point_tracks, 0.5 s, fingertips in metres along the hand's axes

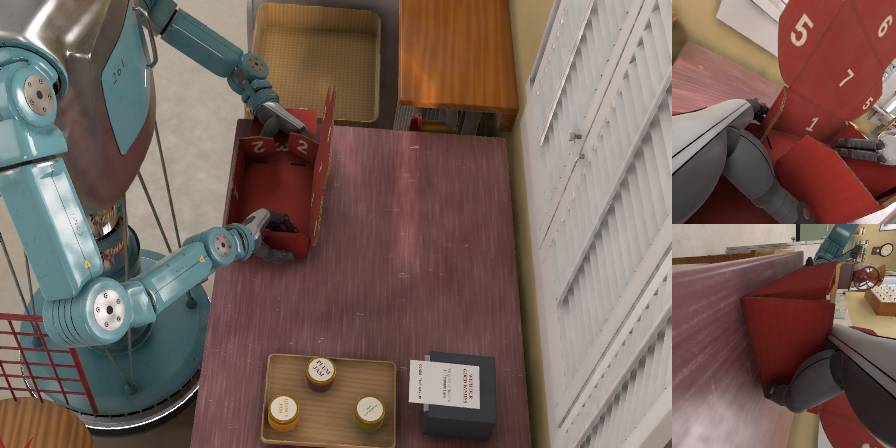R -86 43 1726, 67 42 61, 2 -84 55, 13, tips 19 34 123, 21 63 124, 4 60 124. L -108 -115 1838, -16 92 -35, -99 -16 3, 96, tips 16 36 106, 22 -130 107, 4 -130 108. Base. Camera 2224, 6 -58 -81
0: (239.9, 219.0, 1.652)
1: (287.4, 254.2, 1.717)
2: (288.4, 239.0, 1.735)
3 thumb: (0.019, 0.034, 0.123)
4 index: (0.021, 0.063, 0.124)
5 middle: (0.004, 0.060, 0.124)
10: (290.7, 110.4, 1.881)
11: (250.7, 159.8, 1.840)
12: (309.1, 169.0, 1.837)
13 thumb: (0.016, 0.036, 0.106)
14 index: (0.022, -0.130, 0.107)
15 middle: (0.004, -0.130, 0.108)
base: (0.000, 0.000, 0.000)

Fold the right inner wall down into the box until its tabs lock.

0: (236.8, 224.9, 1.663)
1: (286.5, 255.2, 1.729)
2: (286.9, 246.0, 1.740)
3 thumb: (0.017, 0.047, 0.119)
4 index: (0.021, 0.058, 0.123)
5 middle: (0.004, 0.057, 0.122)
10: (290.4, 110.7, 1.881)
11: (250.6, 160.2, 1.840)
12: (309.1, 169.2, 1.837)
13 thumb: (0.015, 0.036, 0.107)
